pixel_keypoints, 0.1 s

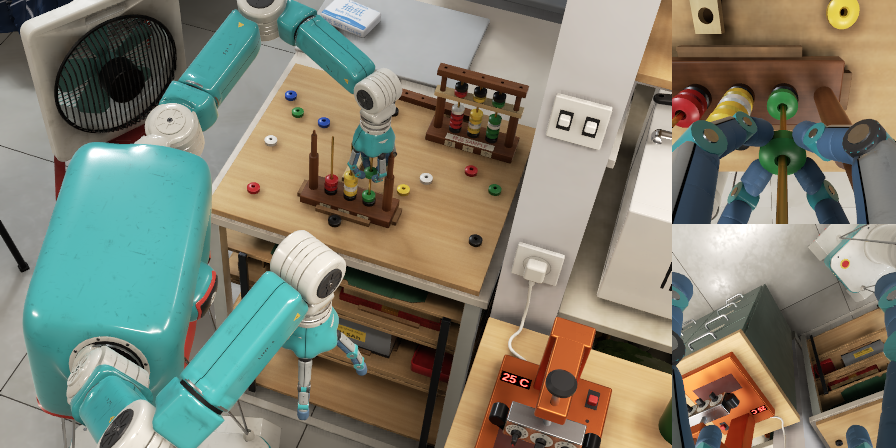R -38 190 1353, -2 65 76, 6 -76 65, 126, tips 0 -73 123, 72 0 123, 0 72 123, -72 0 123. L 72 -108 2028, -3 65 76, 91 -29 29, 23, tips 0 17 122, 18 0 123, 0 -20 123, -18 0 123. Base. Camera 2349, 3 -65 -76

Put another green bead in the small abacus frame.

R471631500 L538358502540419501528425503t500496498i492500496m500507497r508500496 B500500500
